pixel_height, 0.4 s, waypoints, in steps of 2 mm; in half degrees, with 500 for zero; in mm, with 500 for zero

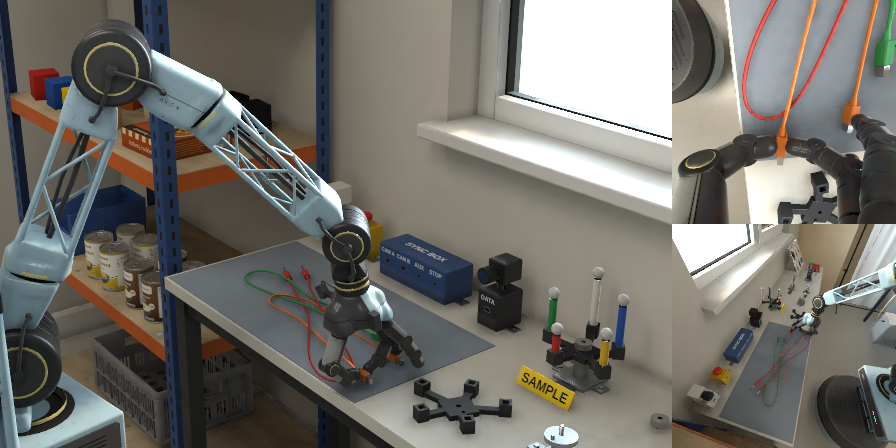R 50 928 1631, 12 99 9, 81 -15 57, 8, tips 0 -20 158, 30 95 176, 0 11 160, -30 98 175. Camera 1688, 0 37 93, 100 0 0

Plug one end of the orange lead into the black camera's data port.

R363378375500500500492t500504498i500499500m500492496r500500500
